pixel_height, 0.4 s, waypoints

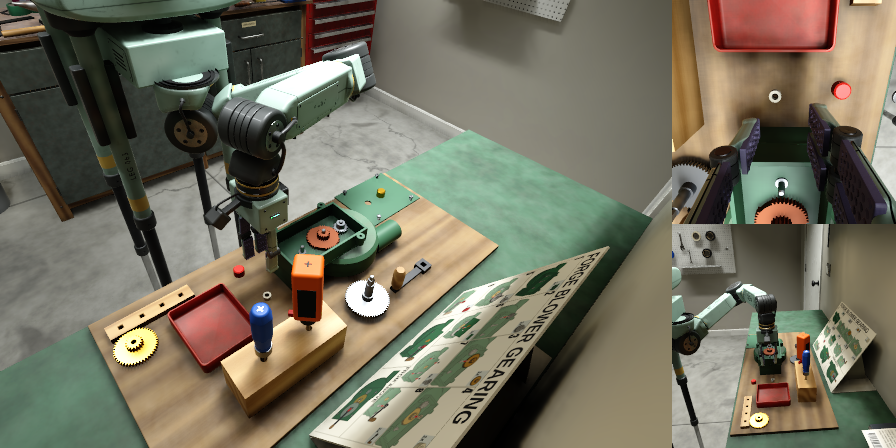R -90 502 455, 0 100 -1, -68 0 74, 40. Camera 623, 5 68 73, 100 -8 0

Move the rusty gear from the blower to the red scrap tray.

R266207194500500500500
